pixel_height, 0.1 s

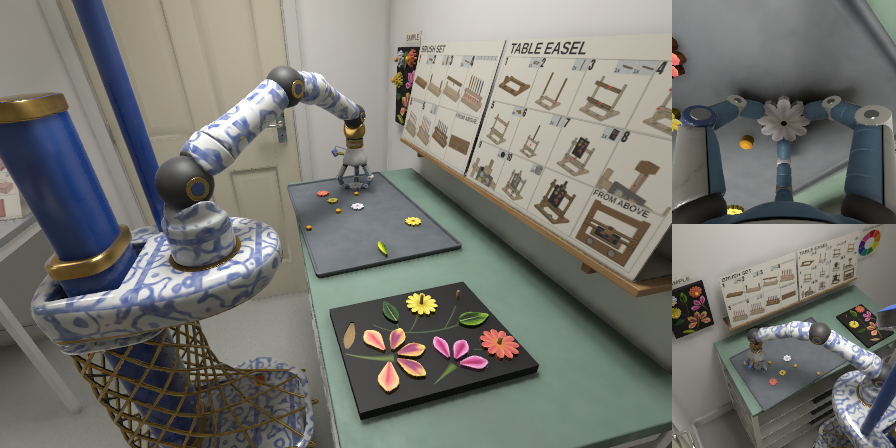R 46 457 1095, -1 100 0, 93 1 38, 47, tips 0 -31 135, 27 16 134, -27 16 134. Base. Camera 470, -3 49 87, 100 6 0

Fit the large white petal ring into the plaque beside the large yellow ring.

R355180041500500500485t500515493i479488488m522488488 B500500500
